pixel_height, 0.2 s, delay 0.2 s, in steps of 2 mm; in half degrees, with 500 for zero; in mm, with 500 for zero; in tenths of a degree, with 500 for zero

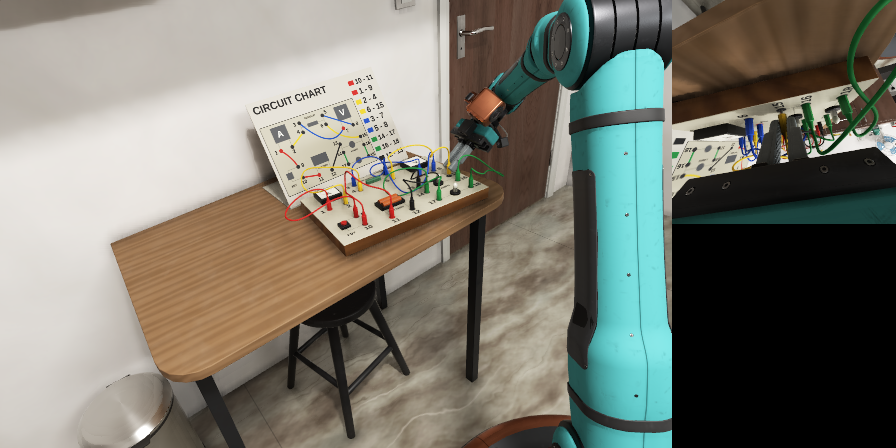R 231 476 988, -69 64 -34, 44 0 -90, 10. Base. Camera 1298, -8 52 85, 99 15 0

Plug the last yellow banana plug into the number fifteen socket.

R450168406499500501490 B500500500
